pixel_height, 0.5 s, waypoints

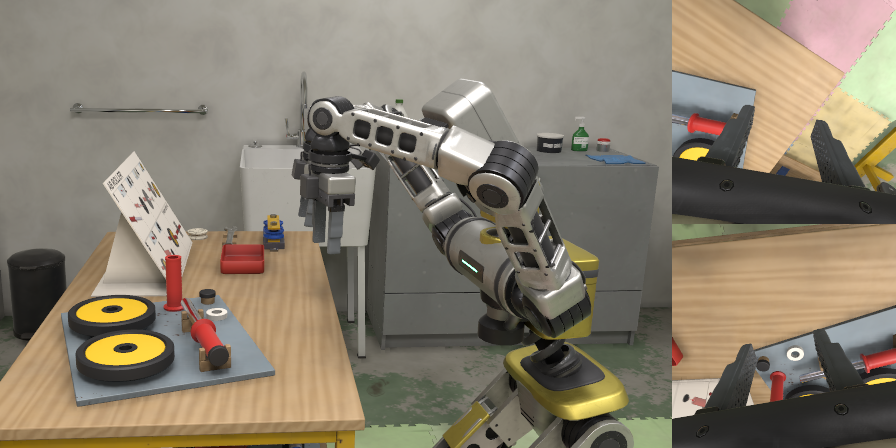R -51 388 1522, -17 99 2, 23 6 -97, 56. L -8 354 1224, -2 100 1, 39 2 -92, 56. Base. Camera 618, 1 26 97, 100 -2 0

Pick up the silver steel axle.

R257229196461518549500 L257259230511437509500 B500500500
